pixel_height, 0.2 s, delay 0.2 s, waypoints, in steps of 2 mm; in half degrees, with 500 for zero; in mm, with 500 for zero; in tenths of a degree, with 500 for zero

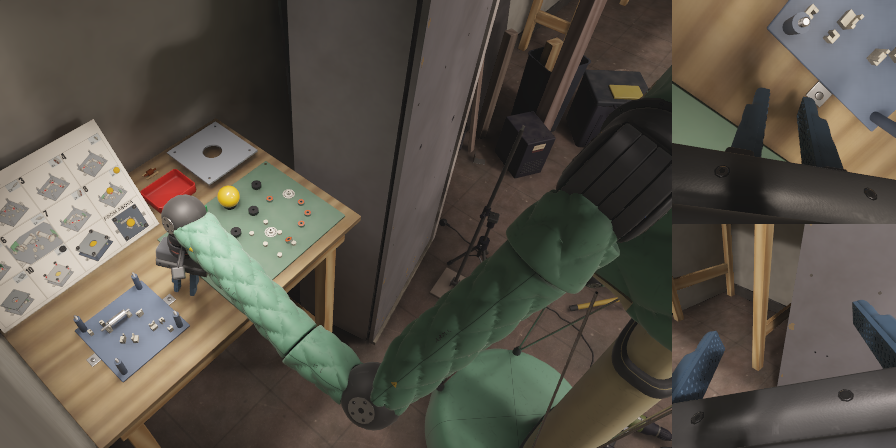R 548 1290 892, -98 14 17, 11 -34 93, 110. L -308 1057 661, -14 97 -18, -98 -10 20, 25. Base. Camera 1983, 2 78 63, 100 -3 0

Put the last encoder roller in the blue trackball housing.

R515266346501499500500 L228272463487539498500 B500500500
